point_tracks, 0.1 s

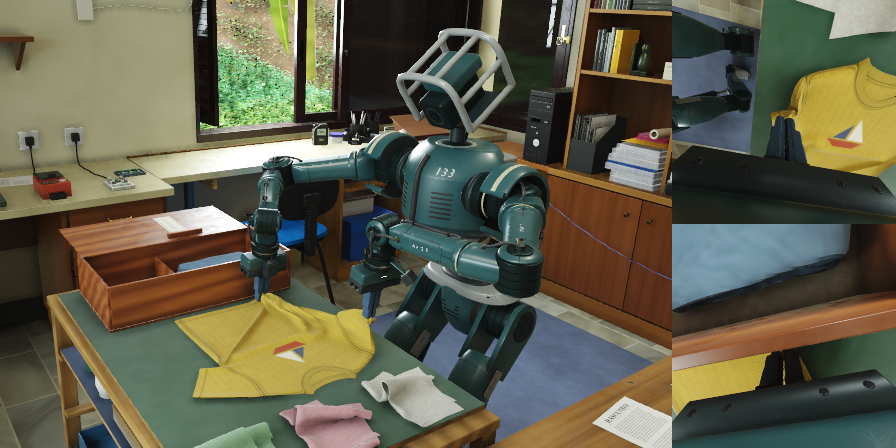R -191 182 1710, -12 91 41, 82 -15 56, 5. L 74 196 1499, -13 88 45, -82 16 -55, 2. Base. Camera 764, 3 -95 -32
0: (263.5, 252.7, 1.661)
1: (255.8, 295.4, 1.703)
2: (264.4, 293.4, 1.717)
10: (376.7, 264.8, 1.446)
11: (364.3, 311.9, 1.493)
12: (372.1, 309.6, 1.505)
base: (0.000, 0.000, 0.000)

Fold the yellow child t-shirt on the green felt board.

0: (263.6, 252.0, 1.660)
1: (256.6, 294.6, 1.704)
2: (263.5, 293.0, 1.715)
10: (380.2, 270.1, 1.457)
11: (367.8, 316.7, 1.504)
12: (375.6, 314.4, 1.517)
